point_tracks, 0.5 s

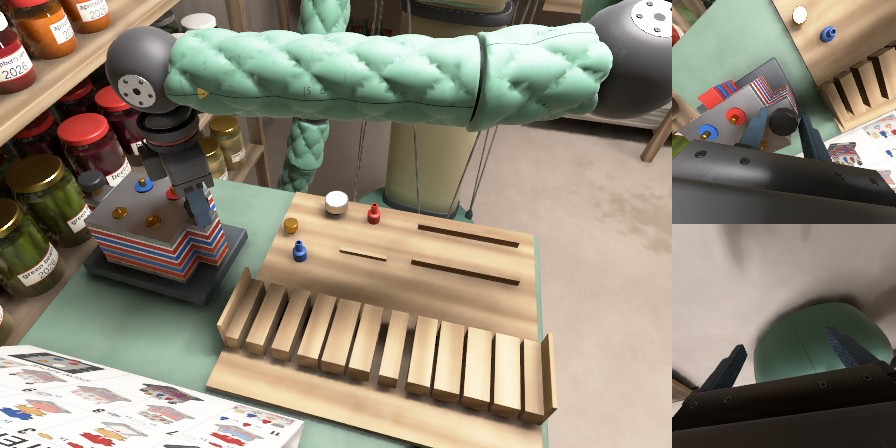R -100 126 1564, 45 43 78, -10 -85 53, 110. L -197 -25 633, 1 67 74, 48 65 -59, 43. Base. Camera 1441, -1 -67 -74
0: (288.2, 245.4, 1.470)
1: (307.8, 275.5, 1.530)
2: (305.3, 242.7, 1.598)
10: (173.1, 136.6, 0.544)
11: (203.3, 219.5, 0.615)
12: (190.0, 191.7, 0.652)
base: (0.000, 0.000, 0.000)

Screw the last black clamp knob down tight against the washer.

0: (288.3, 245.4, 1.470)
1: (307.8, 275.5, 1.530)
2: (305.4, 242.7, 1.598)
10: (172.8, 136.4, 0.545)
11: (218.5, 203.9, 0.635)
12: (174.0, 206.0, 0.633)
